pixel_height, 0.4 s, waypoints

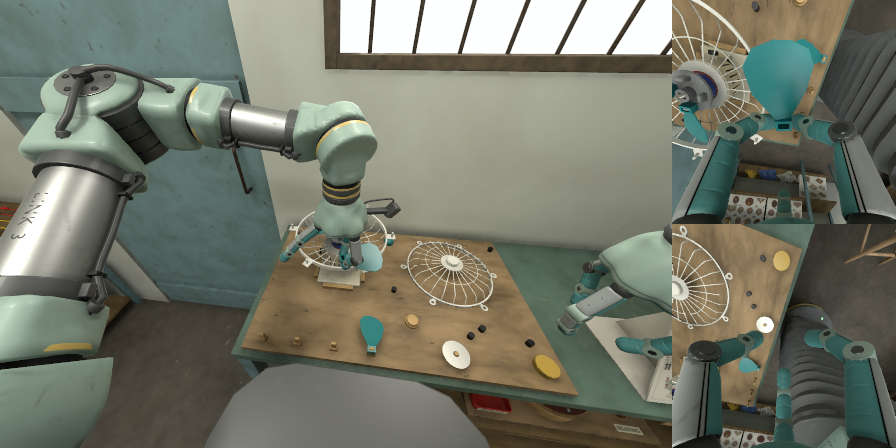R 357 306 151, 0 100 0, -34 0 -94, 54, tips 0 -35 146, 31 18 146, -31 18 147. L 8 345 304, 0 100 -1, 58 0 -82, 80, tips 0 17 146, 14 -10 147, -95 -55 130. Base. Camera 594, 0 64 77, 100 0 0

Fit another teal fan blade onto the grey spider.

R591321288500500500501t500500500i501500500m500500500 L345228232501525499485t500495498i494506497m500500500 B500500500
